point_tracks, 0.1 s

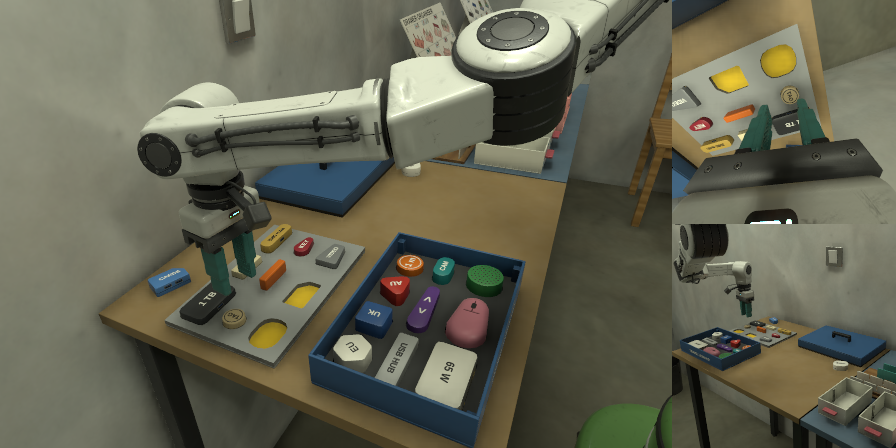R -143 72 652, 4 85 52, -59 44 -68, 37. Base. Camera 488, -5 -85 -52
0: (218.2, 199.2, 0.590)
1: (247.7, 264.2, 0.671)
2: (217.4, 285.3, 0.633)
base: (0.000, 0.000, 0.000)

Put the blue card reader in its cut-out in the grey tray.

0: (218.1, 199.5, 0.589)
1: (247.6, 264.5, 0.671)
2: (217.3, 285.6, 0.632)
base: (0.007, 0.007, 0.000)
